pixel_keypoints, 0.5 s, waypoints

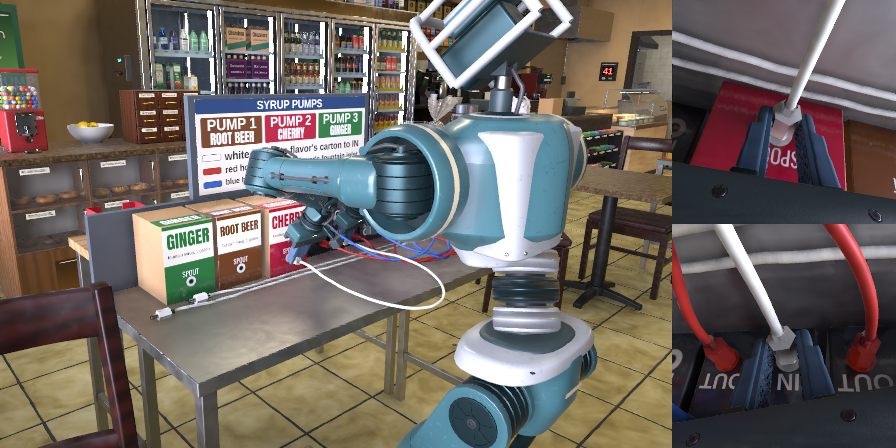R 25 46 1624, -27 67 70, -71 35 -61, 21. L -108 89 1421, -37 71 60, -72 19 -67, 20. Base. Camera 1326, 2 -96 -27

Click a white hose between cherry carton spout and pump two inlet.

R516480505507517501501522509 L471500506453548511459545501 B500500500
